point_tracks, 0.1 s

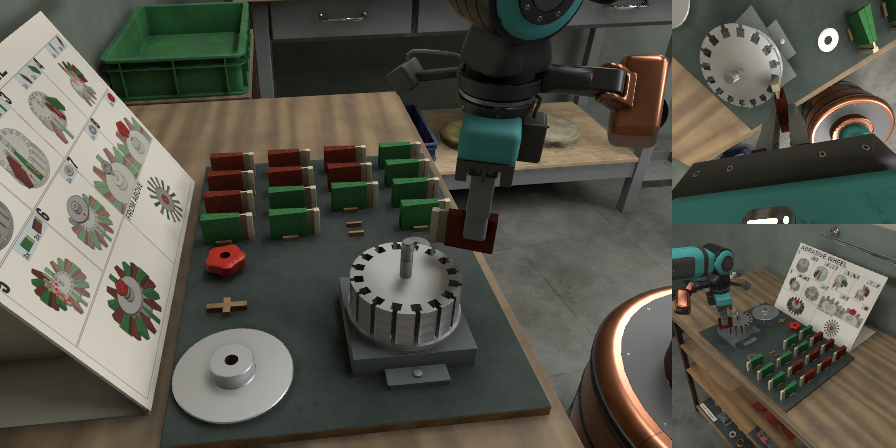R 138 -3 553, 1 82 57, 28 -55 79, 13. Camera 441, -1 -82 -57
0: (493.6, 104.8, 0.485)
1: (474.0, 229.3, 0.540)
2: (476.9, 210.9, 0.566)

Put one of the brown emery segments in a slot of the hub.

0: (516.3, 113.5, 0.470)
1: (498.3, 236.9, 0.530)
2: (492.0, 224.6, 0.546)
